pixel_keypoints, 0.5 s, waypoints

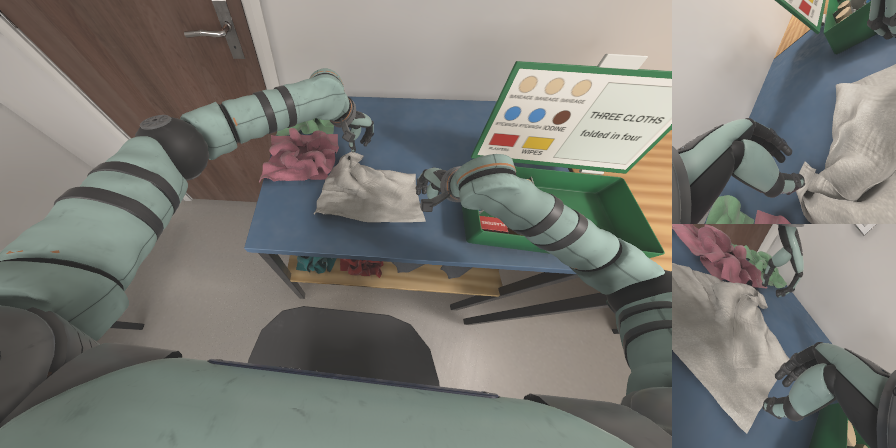R 213 -65 547, 1 46 89, -9 -88 46, 26, tips 13 20 105, 18 58 106, 3 59 105. L 65 -220 625, 1 47 88, -79 55 -28, 27, tips 13 -20 105, 18 -59 105, 3 -59 105. Base. Head 6 54. Camera 1341, -1 -47 -88

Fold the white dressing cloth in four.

R605409506588474502582448508t500499500i500502500m500501500 L518330470510397474521384477t500501500i500499500m500499500 B500500500
